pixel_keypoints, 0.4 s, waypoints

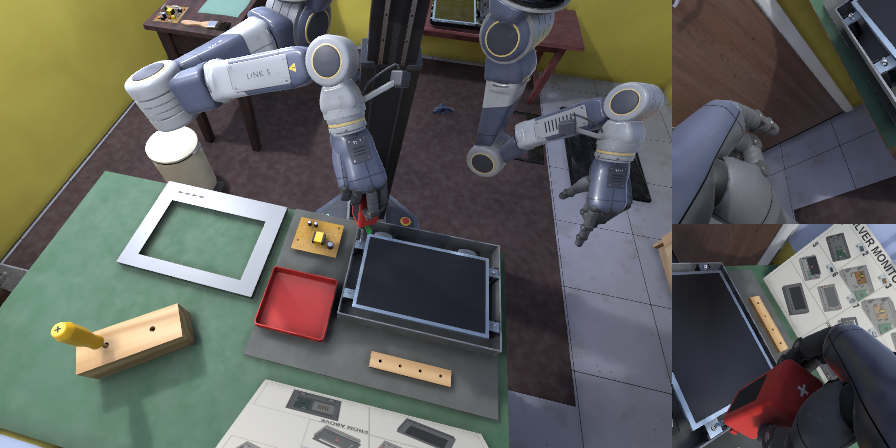R 54 -45 611, 2 52 86, 36 80 -49, 35, tips 16 20 124, 24 70 125, 6 70 124, -10 43 56, -22 42 51. L 504 -14 714, -1 51 86, 7 -86 51, 72, tips 15 12 123, 15 -106 123, 6 -44 74, -10 -40 66, -21 -39 60. Base. Camera 1576, 1 -52 -86

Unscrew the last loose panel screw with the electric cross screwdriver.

R532399515524453507532477520t503540485i498481494m499481493r500500500l501499501 L773437499728465497739515502t500500500i500500501m500500500r500500500l500500500 B500500500
